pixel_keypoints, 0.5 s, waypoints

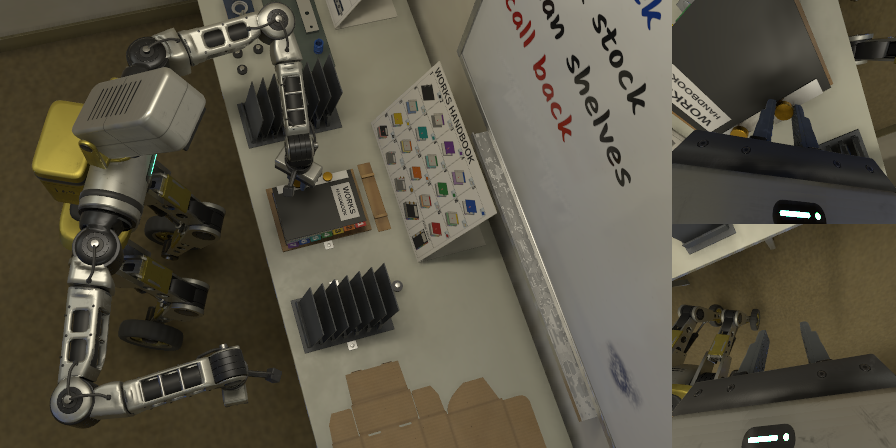R -214 339 1643, -6 34 94, 19 93 -33, 44. L -98 -107 2000, -6 35 94, -87 -48 12, 24. Base. Camera 1916, 6 -34 -94

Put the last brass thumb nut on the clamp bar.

R395722500 L462408501462431501462442500 B500500500
